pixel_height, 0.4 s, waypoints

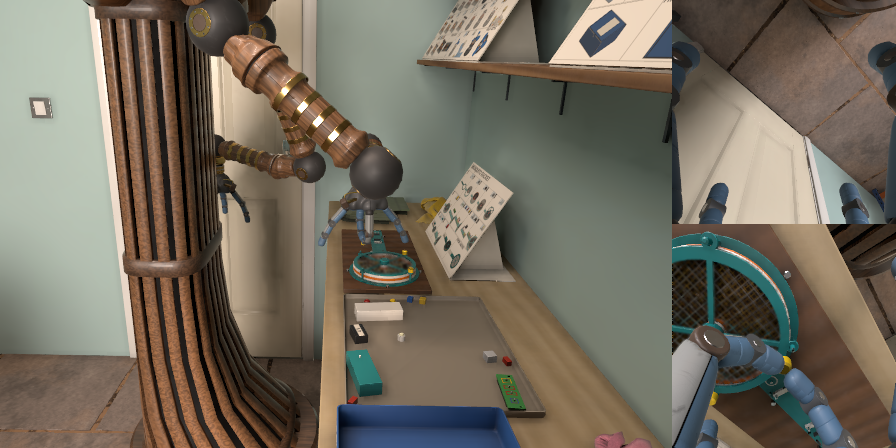R 94 529 1441, 0 100 -1, -16 1 99, 8, tips 0 -14 163, 126 0 171, 0 14 163, -127 0 171. L -441 611 1898, 0 100 0, -1 0 -100, 195, tips 0 110 179, 110 0 179, 0 -110 179, -110 0 179. Base. Camera 611, 1 31 95, 100 -2 0

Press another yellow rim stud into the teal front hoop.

R360245065500500500492t500503497i500500500m500496497r500500500 L218217000500500500500 B500500500
